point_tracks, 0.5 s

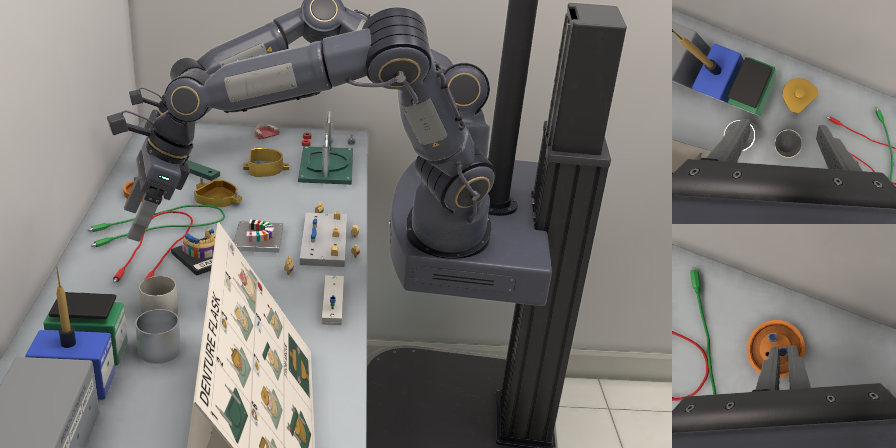R -406 -114 1844, -46 85 27, -43 -47 77, 10. L -319 -9 1362, -46 82 34, -26 -49 83, 81. Camera 1640, 3 -87 -50
0: (168.4, 120.5, 1.812)
1: (147.4, 172.6, 1.833)
2: (143.8, 166.7, 1.856)
10: (163.4, 153.1, 1.321)
11: (131.3, 202.2, 1.404)
12: (135.4, 233.2, 1.320)

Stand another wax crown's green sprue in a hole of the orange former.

0: (169.2, 126.0, 1.819)
1: (148.4, 177.7, 1.841)
2: (145.2, 172.4, 1.861)
10: (163.3, 153.1, 1.321)
11: (131.2, 202.2, 1.404)
12: (135.3, 233.2, 1.320)
